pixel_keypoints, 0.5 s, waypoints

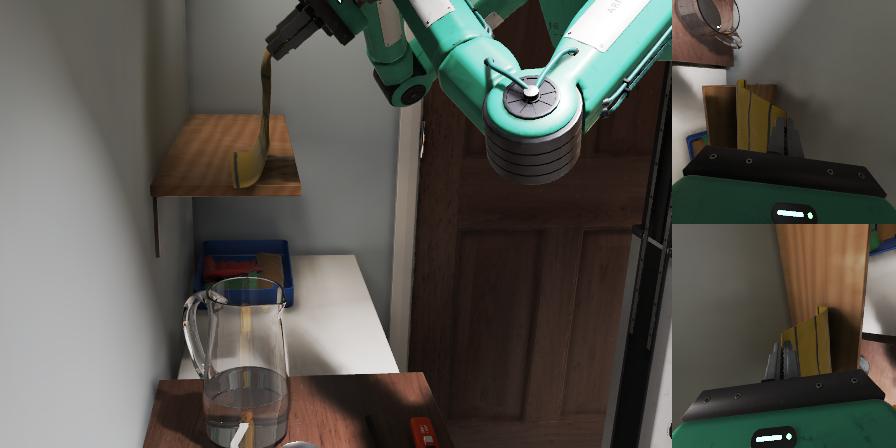R -103 -307 1232, -75 64 13, 65 71 28, 2. L -82 -246 1032, -76 63 12, -64 -71 -29, 2. Base. Camera 618, 2 -96 -30

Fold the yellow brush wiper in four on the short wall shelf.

R508165506452234506462252507 L525169507458250508470270509 B500500500
